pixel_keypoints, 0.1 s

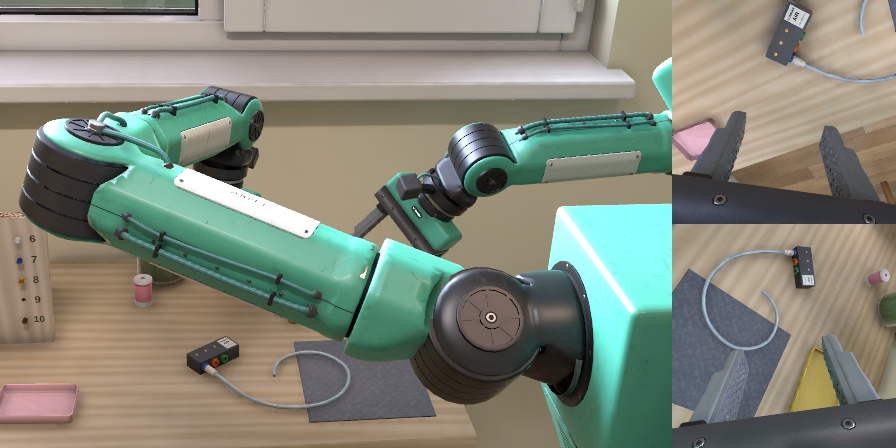R 42 49 1480, -67 62 40, -58 -78 24, 60. L -172 63 1473, -17 94 30, 86 29 -43, 60. Camera 901, 5 -89 -46

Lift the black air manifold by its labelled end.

R583509491527620492500542495 L397449521403590517359559522
